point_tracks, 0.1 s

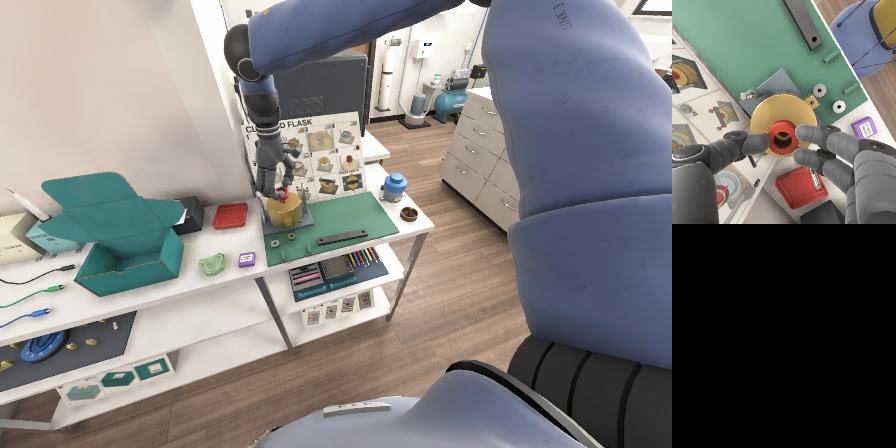R -172 -105 704, 0 71 71, -38 65 -65, 28, tips 0 -28 159, 15 22 160, -15 22 160. Camera 559, 0 -71 -71
0: (272.6, 154.5, 0.619)
1: (284.1, 185.6, 0.720)
2: (275.9, 194.1, 0.688)
3: (0.000, -0.028, 0.159)
4: (0.015, 0.022, 0.160)
5: (-0.015, 0.022, 0.160)

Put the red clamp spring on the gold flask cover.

0: (272.7, 156.7, 0.624)
1: (282.9, 188.6, 0.719)
2: (277.3, 194.5, 0.697)
3: (0.000, -0.018, 0.154)
4: (0.015, 0.014, 0.157)
5: (-0.015, 0.014, 0.157)
